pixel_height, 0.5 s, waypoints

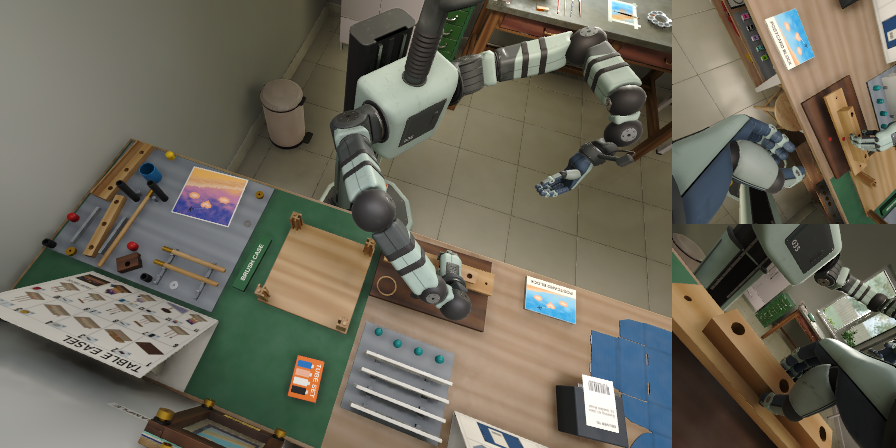R 328 877 275, 11 96 24, 26 -26 93, 26, tips 14 19 104, 17 58 106, 3 57 105, -10 57 102. L 580 718 446, -93 28 -24, -33 -91 25, 20, tips 12 -23 105, 18 -55 105, 3 -55 105, -10 -56 102. Base. Camera 962, 3 91 42, 100 -3 0

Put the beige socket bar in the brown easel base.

R438266079501497500485t501528490i500483495m501493498r500497499 L543187244500500500499t500500500i500500500m500501500r500500500
